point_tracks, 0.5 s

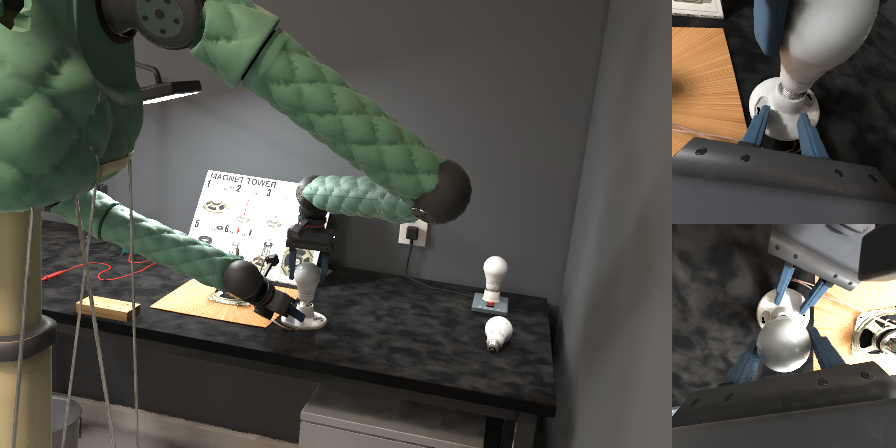R -70 128 1766, -9 97 23, -99 -12 12, 66. L -105 220 1760, 51 46 73, 73 21 -65, 39. Base. Camera 659, 8 -97 -23
0: (310.5, 228.0, 1.738)
1: (323.7, 277.5, 1.761)
2: (289.4, 273.1, 1.771)
10: (263.5, 293.9, 1.673)
11: (300.7, 316.5, 1.741)
12: (283.9, 309.3, 1.779)
base: (0.000, 0.000, 0.000)

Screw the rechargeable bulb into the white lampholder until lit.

0: (310.3, 227.9, 1.737)
1: (319.0, 279.5, 1.742)
2: (294.0, 271.2, 1.788)
10: (263.8, 295.7, 1.674)
11: (300.6, 318.7, 1.742)
12: (283.6, 311.3, 1.781)
